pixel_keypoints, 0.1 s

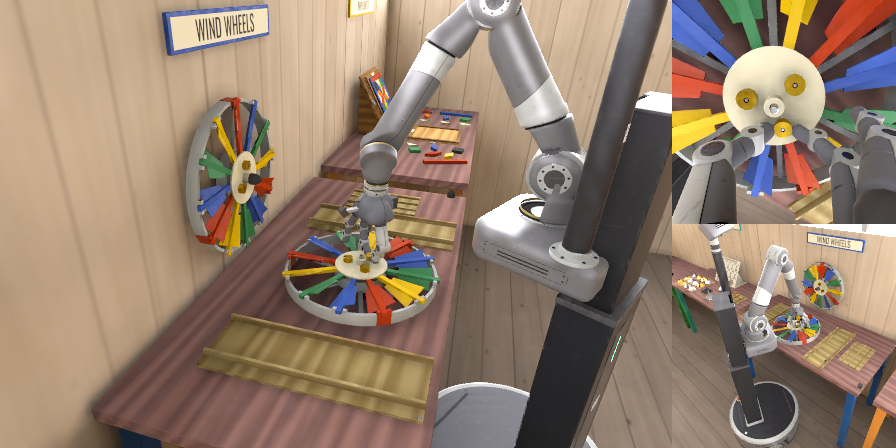R 94 73 1262, -3 88 48, -40 -45 80, 23, tips 0 -25 175, 30 95 176, 0 21 177, -30 94 176. Base. Camera 1520, 2 -89 -46

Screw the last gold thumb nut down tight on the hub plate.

R536481500538547497529533502t500498500i500501500m500501500r500500499 B500500500
